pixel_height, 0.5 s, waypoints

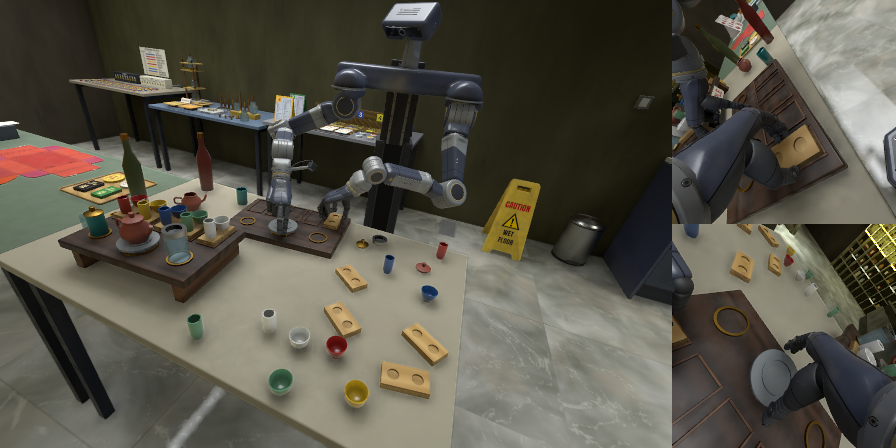R -132 503 879, -4 100 -1, 11 -1 -99, 96, tips 13 -12 123, 21 105 124, 4 108 126, -10 43 55, -22 42 51. L 37 515 953, -4 100 -3, 96 3 -29, 45, tips 16 -15 124, 24 -76 125, 6 -75 125, -10 -43 56, -22 -41 51. Base. Camera 560, 4 49 87, 100 -9 0

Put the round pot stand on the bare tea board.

R282214081t501503501i501496500m501497500r500499505l501499504 L333217046500500500486t500487499i499506499m501507498r500501501l501501501 B500500500
